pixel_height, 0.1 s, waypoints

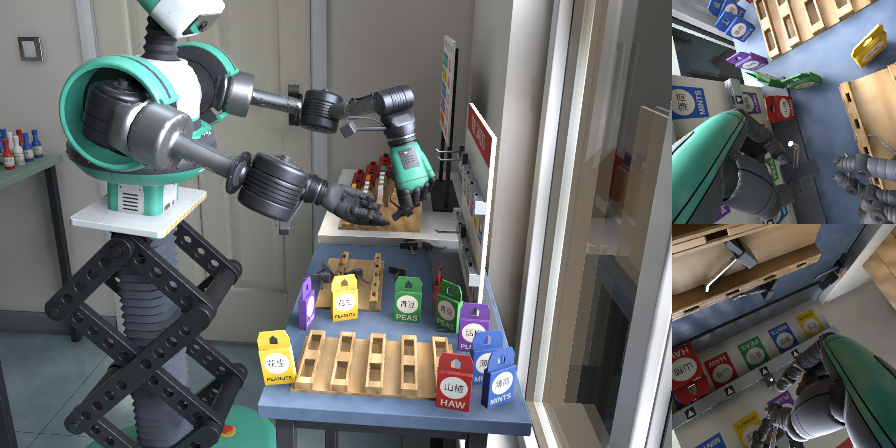R 96 432 1250, 81 2 -58, 48 55 68, 5, tips 15 32 124, 16 61 126, 7 43 74, -10 40 66, -21 39 59. L 145 394 1223, 8 87 49, -29 -45 84, 6, tips 15 -32 124, 16 -62 125, 6 -45 63, -10 -42 56, -22 -42 51. Base. Camera 583, 0 33 94, 100 0 0

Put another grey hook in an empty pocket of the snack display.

R376221140519504514501t500500500i500501500m500500500r500500500l500500500 L413191219492513483494t501488496i502511496m500500500r499500500l501501501 B500500500
